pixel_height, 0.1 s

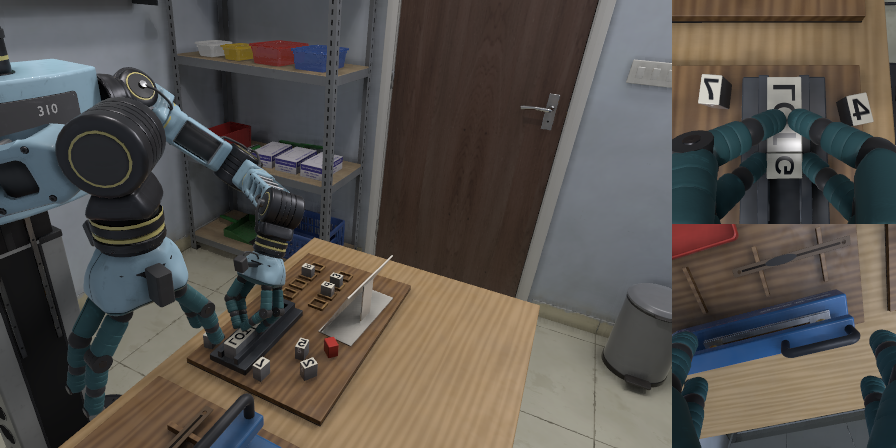R -172 342 356, 0 100 0, 66 0 75, 112, tips 19 -66 131, 19 66 131, -19 66 131, -19 -66 131. L -134 555 667, -24 87 -44, -88 0 47, 0, tips 19 10 128, 19 -6 127, -19 -18 131, -19 19 131. Base. Camera 623, 2 46 89, 100 -5 0

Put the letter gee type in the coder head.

R150354281 L247324066500500500506t500504501i500495502m500508497r500492497 B500500500
